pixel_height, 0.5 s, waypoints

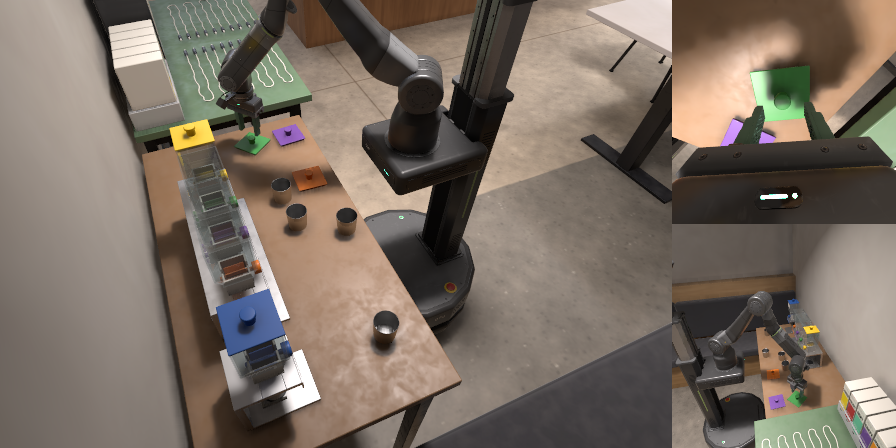R -297 845 1141, -1 100 0, -87 -1 49, 52. Base. Camera 912, -1 76 65, 100 1 0

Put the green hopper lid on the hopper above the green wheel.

R251138029501501500500 B500500500
